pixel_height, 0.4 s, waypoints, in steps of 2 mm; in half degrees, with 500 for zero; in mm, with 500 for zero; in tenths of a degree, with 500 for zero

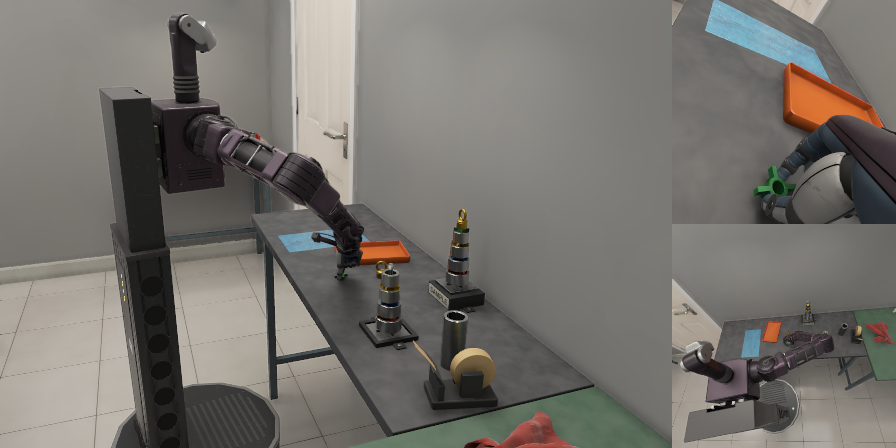R 18 658 1421, -14 99 3, 23 0 97, 4, tips 13 28 104, 13 53 105, 5 37 57, -8 34 52, -18 34 46. Base. Camera 1478, 0 34 94, 100 -1 0

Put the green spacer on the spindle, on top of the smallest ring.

R345256443500509500496t500506498i500494498m500500498r500501498l500501497 B500500500
